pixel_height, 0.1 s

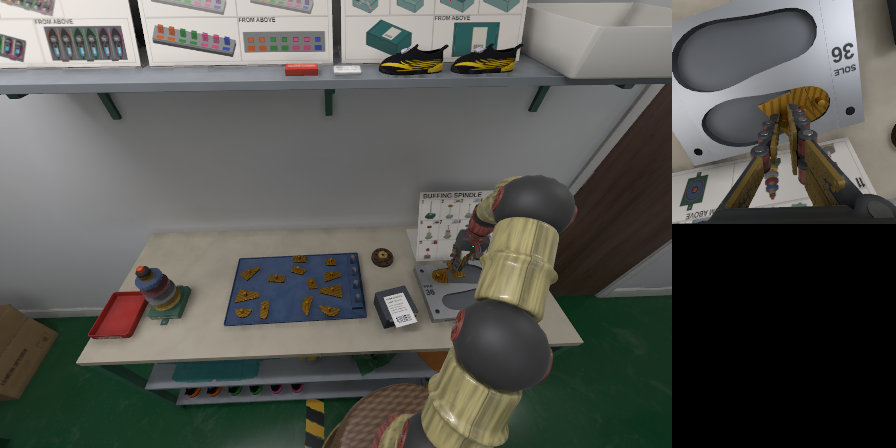R 465 850 601, -2 100 -1, -99 -2 14, 10. Base. Camera 950, 0 72 70, 100 0 0

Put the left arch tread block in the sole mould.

R460266092501509498497 B500500500
